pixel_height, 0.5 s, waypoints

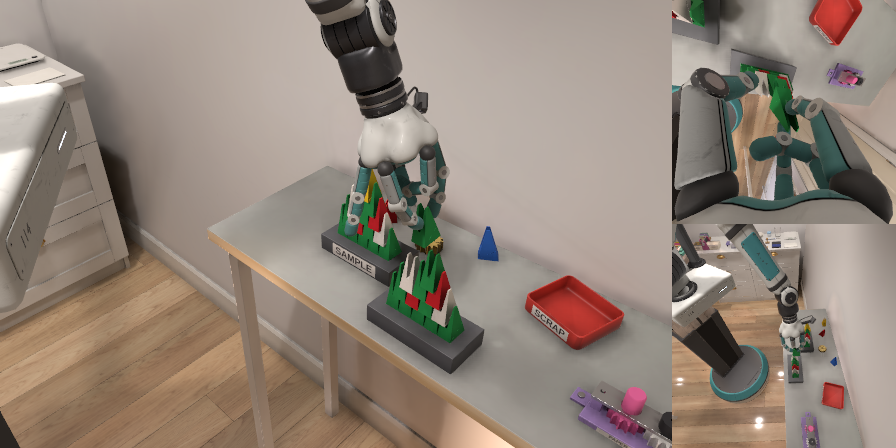R 104 438 641, 32 93 -16, 12 -20 -97, 46, tips 0 -57 146, 16 -5 148, -12 -17 93, -8 12 147, -93 -30 144. Base. Camera 652, -1 58 82, 100 2 0

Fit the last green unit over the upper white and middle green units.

R417232182494497507499t500500500i499501499m500500500r501499499l500500500 B500500500
